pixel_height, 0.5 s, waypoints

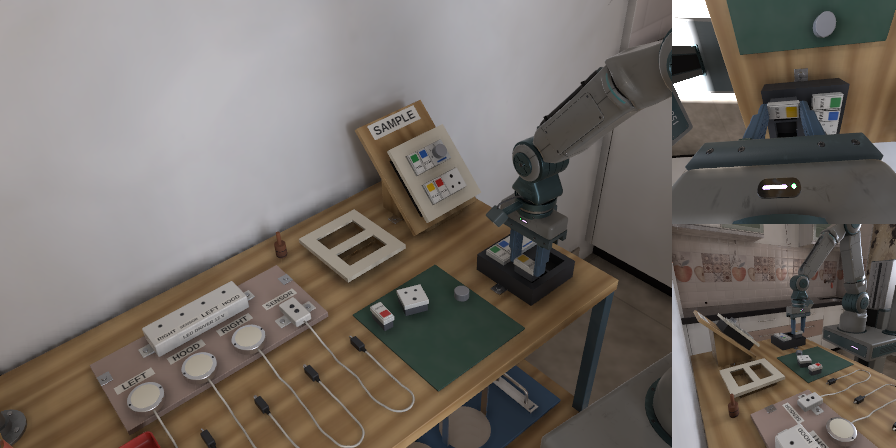R 275 812 901, -1 100 0, -60 0 80, 44. Base. Camera 886, -6 61 79, 100 9 0

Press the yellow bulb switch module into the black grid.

R526264066500500500489 B500500500
